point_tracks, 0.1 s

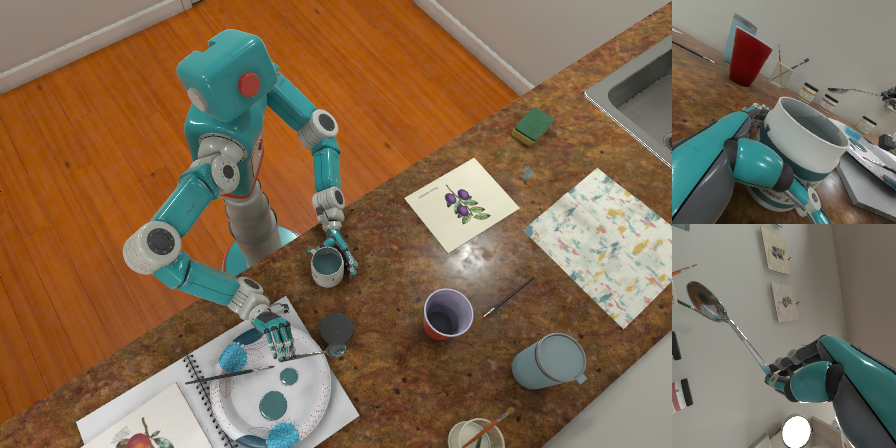R -84 238 861, 38 89 -24, 48 -41 -77, 0, tips 10 25 82, 14 34 83, 2 33 82, -9 32 81, -18 30 72. L -19 96 1054, -49 83 -27, -87 -44 22, 63, tips 9 25 70, 14 -87 69, 3 -87 71, -8 -86 70, -20 -80 58. Camera 1028, 0 -44 -90
0: (266.1, 292.4, 0.890)
1: (286.5, 354.6, 0.869)
2: (291.0, 352.4, 0.854)
3: (0.010, 0.025, 0.082)
4: (0.014, 0.034, 0.083)
5: (0.002, 0.033, 0.082)
6: (-0.009, 0.032, 0.081)
7: (-0.018, 0.030, 0.072)
10: (352.3, 221.6, 1.086)
11: (310.5, 257.5, 1.063)
12: (342.8, 274.8, 1.045)
13: (0.009, 0.025, 0.070)
14: (0.014, -0.087, 0.069)
15: (0.003, -0.087, 0.071)
16: (-0.008, -0.086, 0.070)
17: (-0.020, -0.080, 0.058)

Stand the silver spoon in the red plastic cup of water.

0: (281.4, 289.4, 0.885)
1: (309.0, 349.0, 0.859)
2: (313.4, 345.7, 0.844)
3: (0.011, 0.034, 0.079)
4: (0.014, 0.028, 0.081)
6: (-0.008, 0.029, 0.079)
10: (352.3, 221.5, 1.087)
11: (310.4, 257.5, 1.063)
12: (342.8, 274.8, 1.045)
13: (0.010, 0.025, 0.070)
14: (0.014, -0.087, 0.071)
15: (0.003, -0.088, 0.070)
16: (-0.008, -0.088, 0.068)
17: (-0.020, -0.083, 0.055)
